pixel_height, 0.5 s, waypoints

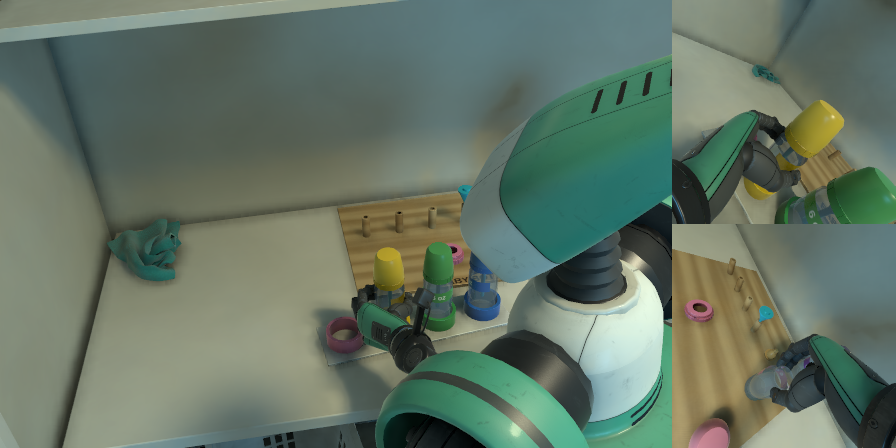R 387 760 1191, 0 100 0, -72 0 69, 31, tips 15 22 124, 23 68 126, 6 69 126, -10 40 64, -21 39 57. L 43 792 897, 26 28 92, 96 0 -27, 45, tips 16 -13 124, 24 -72 125, 7 -74 125, -10 -43 56, -22 -42 51. Base. Camera 883, -4 57 82, 100 6 0

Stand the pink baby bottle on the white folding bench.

R540182124500500500485t501512498i499495499m500495499r500500494l500501495 L388294087495500501485t500479497i499510498m500508498r500500500l501501500 B500500500
